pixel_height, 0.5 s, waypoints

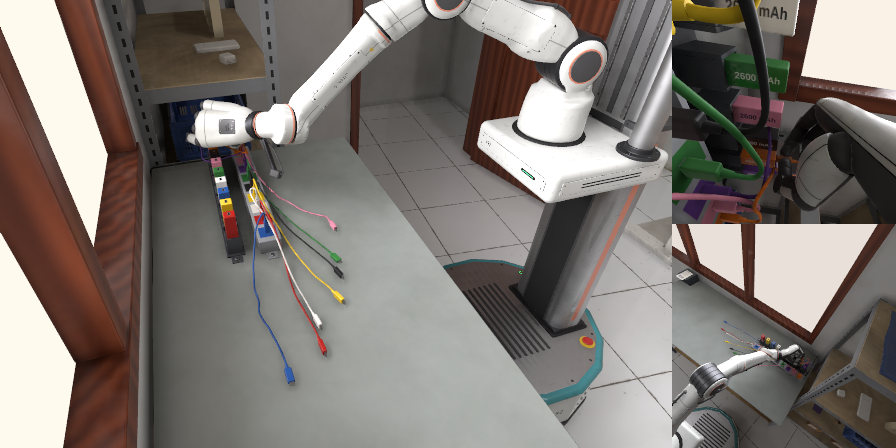R -331 539 1087, -40 44 80, -92 -20 -35, 0, tips 22 54 154, 26 78 157, 9 63 90, -15 61 80, -31 59 73. Base. Camera 651, 0 61 80, 100 0 0

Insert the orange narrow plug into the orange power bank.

R209137113500500500504t503494501i499507499m500498514r500496513l501497510 B500500500
